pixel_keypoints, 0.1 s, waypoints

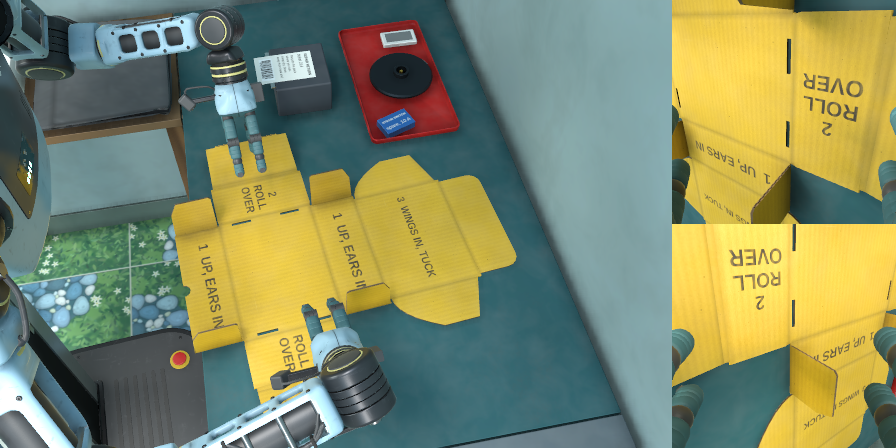R -10 174 975, -16 -3 99, -22 -97 -6, 99, tips 18 -57 131, 19 57 131, -19 57 131, -19 -58 131. L -155 -117 1190, 15 91 38, -21 -35 91, 112, tips 19 66 131, 19 -66 131, -19 -66 131, -19 67 131. Base. Camera 1022, -1 -56 -83

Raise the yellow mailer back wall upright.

R512608534516690507494570546t500499500i500500500m500500500r500500500 L403368438408421462420492480t500500500r500500500 B500500500
